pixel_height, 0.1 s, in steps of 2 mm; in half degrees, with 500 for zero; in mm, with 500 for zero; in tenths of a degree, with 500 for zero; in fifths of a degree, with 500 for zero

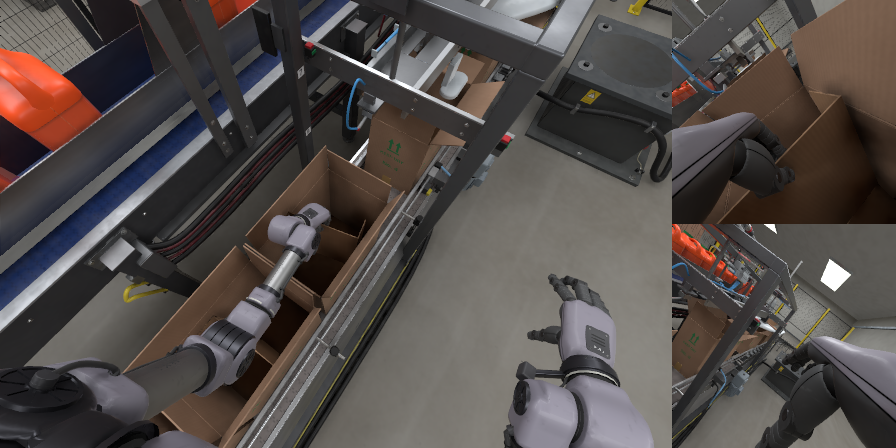R 402 575 80, 19 90 39, 39 -43 81, 96, tips 15 -12 123, 26 105 124, 5 106 125, -16 106 122, -40 102 103. L -45 890 386, 7 99 8, -60 11 -79, 0, tips 15 -41 123, 21 -54 125, 5 -50 125, -11 -47 121, -28 -49 109. Base. Head 26 66. Camera 1289, 0 91 41, 100 0 0

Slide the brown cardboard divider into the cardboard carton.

R545307357t500500500i500500500m500500500r500500500l500500500 L322229186500511500500t504466481i498523488m500512493r501505497l500499500 B500500500
